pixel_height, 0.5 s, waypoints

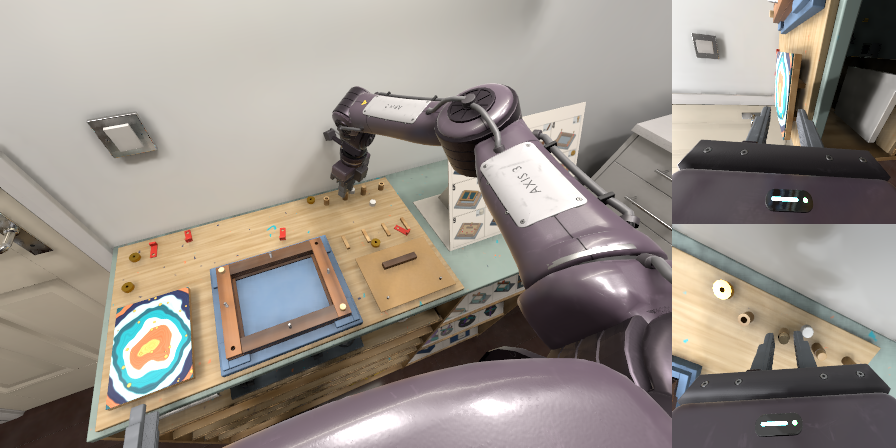R 30 582 594, -10 99 9, 63 0 77, 26. L -326 582 41, -35 16 92, 5 99 -15, 36. Base. Camera 633, 0 78 62, 100 0 0

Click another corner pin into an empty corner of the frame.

R345189051499500499474 L144417051 B500500500
